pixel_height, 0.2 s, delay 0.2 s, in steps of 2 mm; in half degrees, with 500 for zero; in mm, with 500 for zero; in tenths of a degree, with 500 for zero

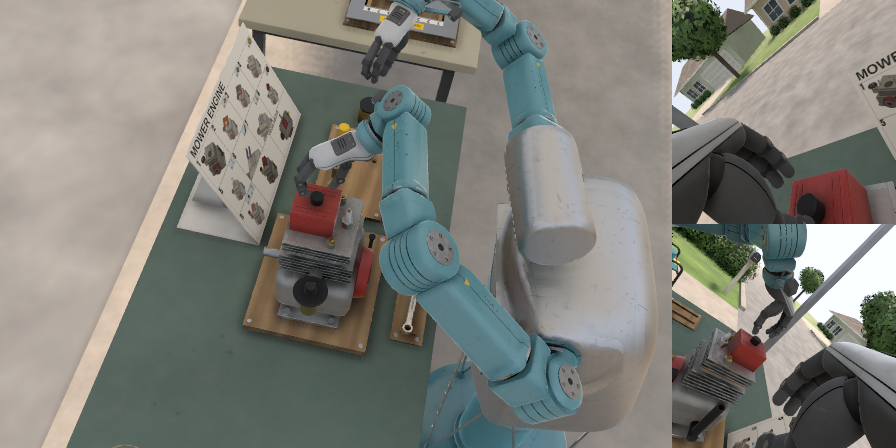R 179 1040 1135, -21 94 -27, -56 -34 -76, 31, tips 15 24 124, 21 70 125, 4 70 125. L 64 1074 864, -15 99 -4, 94 15 32, 41, tips 15 -19 125, 21 -74 126, 4 -74 125. Base. Camera 2169, 7 81 58, 100 -9 0

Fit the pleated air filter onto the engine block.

R377076542509511511535t500482500i500518500m500518500 L318201551500528504499t500500500i500499500m500500500
